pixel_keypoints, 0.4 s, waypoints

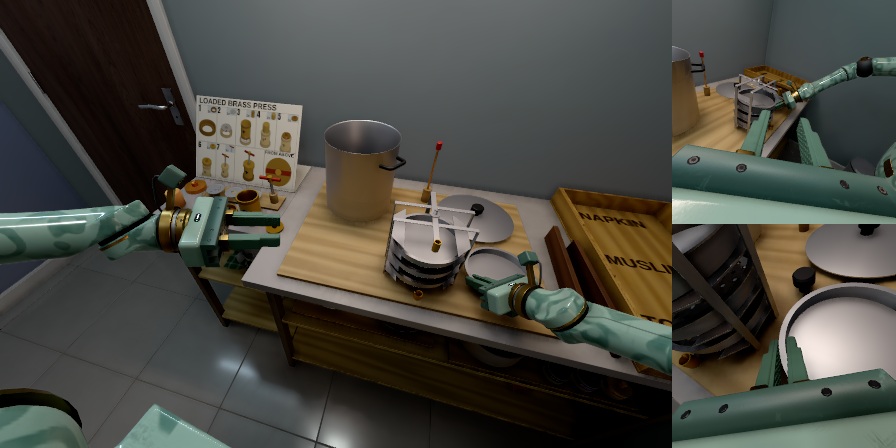R 341 140 661, -29 -9 95, 94 -23 26, 9. L -102 9 429, 98 1 20, 15 67 -73, 36. Base. Camera 1411, 0 -73 -68

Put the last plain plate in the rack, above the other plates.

R709668209644623270652619267 L355507499 B500500500
